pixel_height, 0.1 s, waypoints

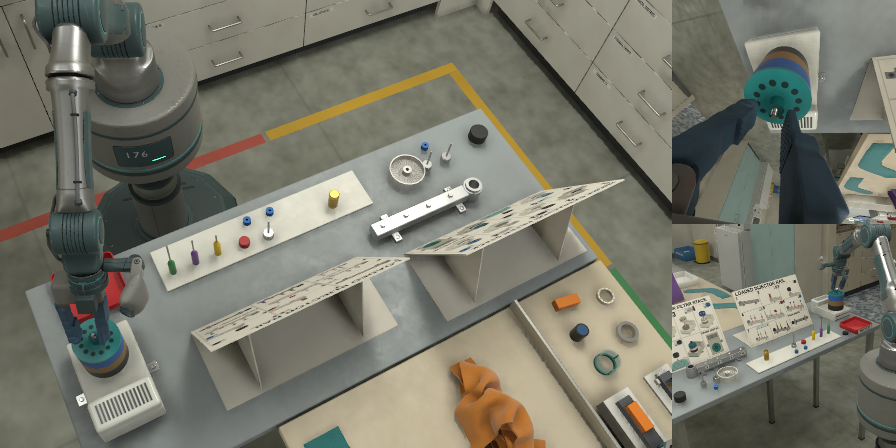R -333 1262 464, 3 92 -38, 100 0 7, 34. Base. Camera 1444, 8 86 50, 100 -9 0

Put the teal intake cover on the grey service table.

R099336168500501500500 B500500500
